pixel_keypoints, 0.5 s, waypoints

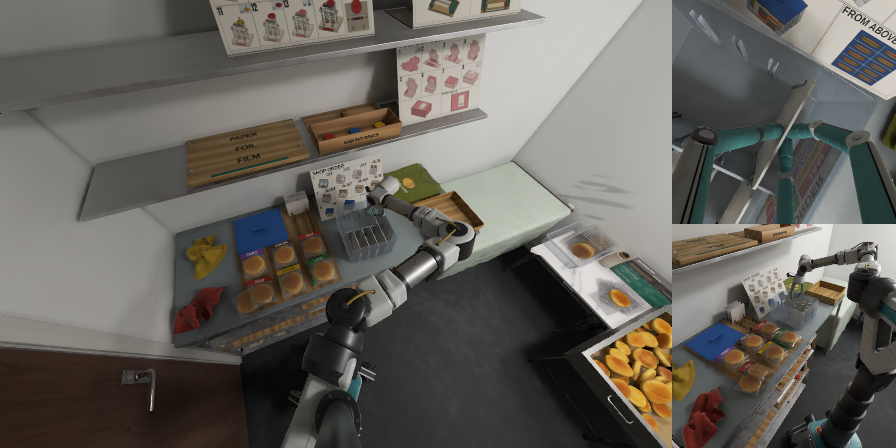R 198 -57 1222, -7 34 94, 95 -25 16, 0, tips 0 -6 199, 4 4 199, -5 4 199. Base. Head -68 56. Camera 1097, 0 -55 -84

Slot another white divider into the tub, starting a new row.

R541460462532477464539474467t500496500i504502500m496502500 B500500500 E501500
